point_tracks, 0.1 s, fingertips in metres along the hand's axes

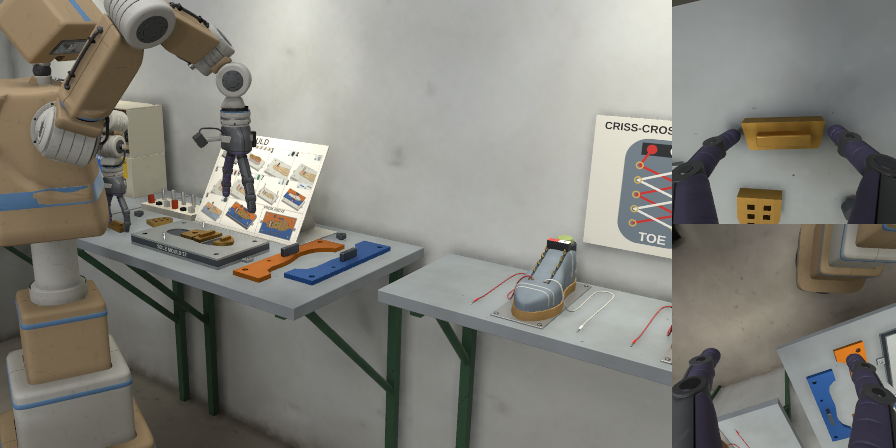R -198 -53 1403, 0 96 27, -47 -24 85, 126, tips 0 -74 146, 0 74 147. L -654 -1 2076, 0 96 28, -70 -20 69, 91, tips 0 54 146, 0 -53 146. Base. Camera 593, 0 -96 -28
0: (235.2, 137.9, 1.370)
1: (250.4, 204.9, 1.341)
2: (225.2, 189.6, 1.465)
3 thumb: (0.000, -0.074, 0.146)
4 index: (0.000, 0.074, 0.147)
10: (113.1, 183.7, 2.042)
11: (107.9, 219.1, 2.114)
12: (125.7, 226.5, 2.038)
13 thumb: (0.000, 0.054, 0.146)
14 index: (0.000, -0.053, 0.146)
base: (0.000, 0.000, 0.000)

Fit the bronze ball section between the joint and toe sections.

0: (235.2, 138.0, 1.370)
1: (250.4, 205.0, 1.341)
2: (225.2, 189.6, 1.465)
10: (113.1, 183.6, 2.042)
11: (108.4, 219.2, 2.112)
12: (125.3, 226.2, 2.040)
13 thumb: (0.000, 0.050, 0.146)
14 index: (0.000, -0.047, 0.146)
